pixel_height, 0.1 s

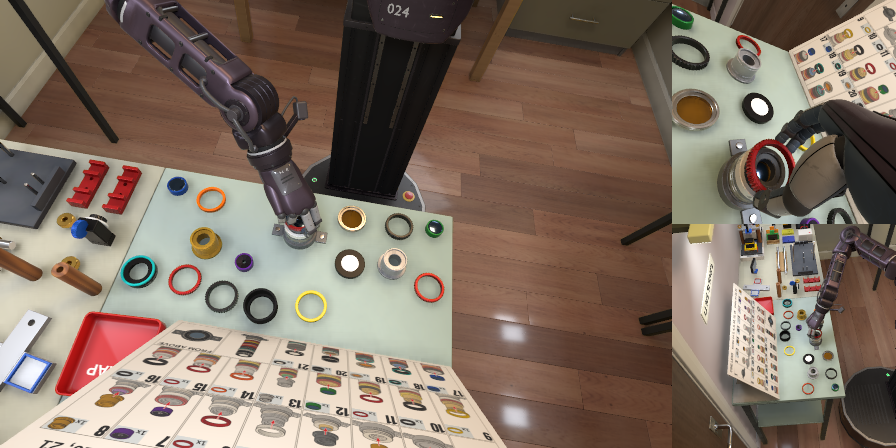R -21 546 293, 0 100 0, 59 0 -81, 47, tips 13 8 104, 20 68 105, 5 68 105, -8 35 47, -18 35 43. Base. Camera 621, 7 89 45, 100 -8 0

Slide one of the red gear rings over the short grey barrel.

R298215073500500500485t501515498i499492499m500491498r500500500l500500500
